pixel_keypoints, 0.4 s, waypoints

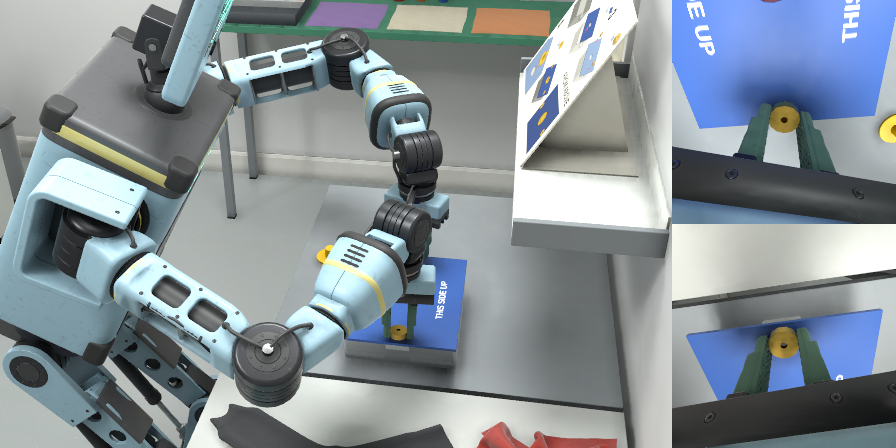R 105 177 1494, 1 84 54, -100 -4 9, 27. L 150 48 1683, 2 85 53, -87 -24 42, 28. Base. Camera 1041, -2 -84 -53

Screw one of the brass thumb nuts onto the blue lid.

R563569500579657500543655500 L579455500567532499587540501 B500500500
